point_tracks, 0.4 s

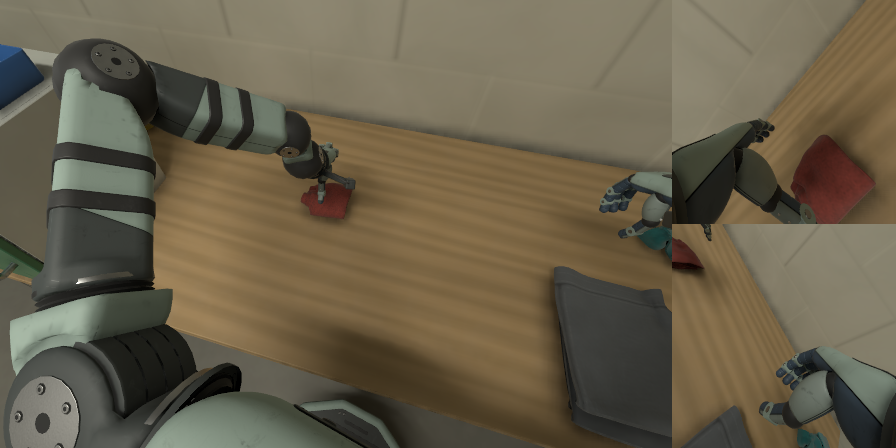R 439 -8 495, 0 58 81, 0 -81 58, 36, tips 13 15 104, 18 63 106, 3 63 105, -11 64 102. L -19 -105 748, 3 50 86, -21 85 -49, 81, tips 13 31 89, 18 -109 91, 3 -110 91, -10 -110 89. Base. Head 26 54. Camera 652, 0 -58 -82
0: (685.2, 160.6, 0.398)
1: (626.1, 232.6, 0.479)
2: (607.6, 204.0, 0.512)
3: (0.013, 0.015, 0.104)
4: (0.018, 0.063, 0.106)
5: (0.003, 0.063, 0.105)
6: (-0.011, 0.064, 0.102)
10: (323.9, 141.6, 0.644)
11: (321.7, 195.6, 0.724)
12: (331.5, 162.3, 0.772)
13: (0.013, 0.031, 0.089)
14: (0.018, -0.109, 0.091)
15: (0.003, -0.110, 0.091)
16: (-0.010, -0.110, 0.089)
base: (0.000, 0.000, 0.000)
head: (0.450, 0.951)

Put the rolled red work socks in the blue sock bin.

0: (685.1, 160.6, 0.398)
1: (626.1, 232.6, 0.479)
2: (607.6, 204.0, 0.512)
4: (0.018, 0.063, 0.105)
6: (-0.010, 0.064, 0.102)
10: (325.5, 147.9, 0.670)
11: (322.3, 200.9, 0.744)
12: (331.8, 169.6, 0.797)
13: (0.012, 0.031, 0.090)
14: (0.018, -0.110, 0.090)
16: (-0.010, -0.106, 0.091)
